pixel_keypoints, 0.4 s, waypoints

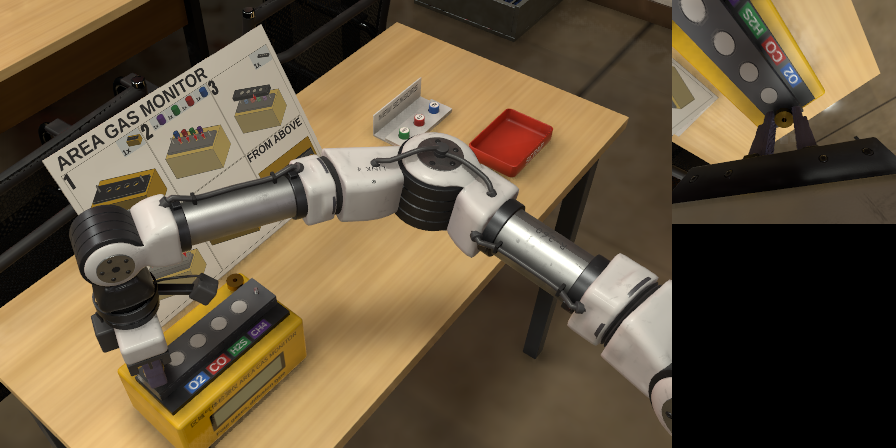R -224 176 917, 3 69 72, 40 66 -64, 24. Base. Camera 925, -4 -68 -73

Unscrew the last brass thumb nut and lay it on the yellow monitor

R296625499305709487330715512 B500500500
